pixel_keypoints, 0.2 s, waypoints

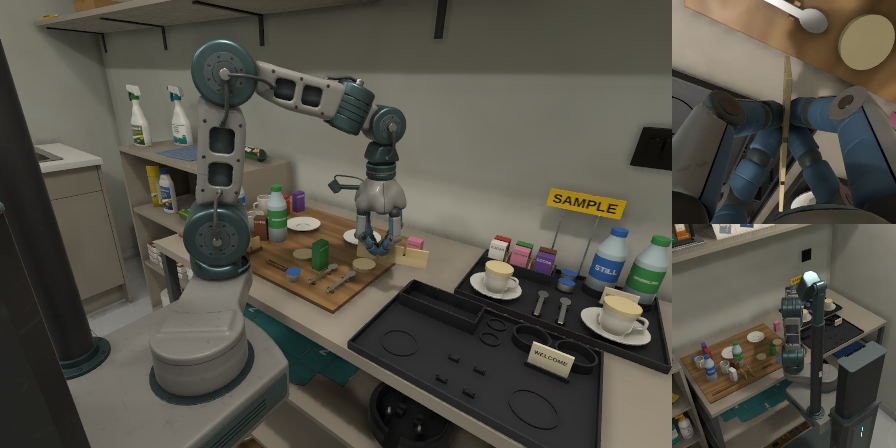R 93 50 758, 2 92 40, 84 -23 49, 6, tips 0 -11 157, 15 0 157, 0 14 156, -13 0 156. Base. Camera 1319, 3 -92 -39

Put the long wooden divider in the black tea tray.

R581481475576562471585559461t500506497i491499495m502493496r508498496 B500500500
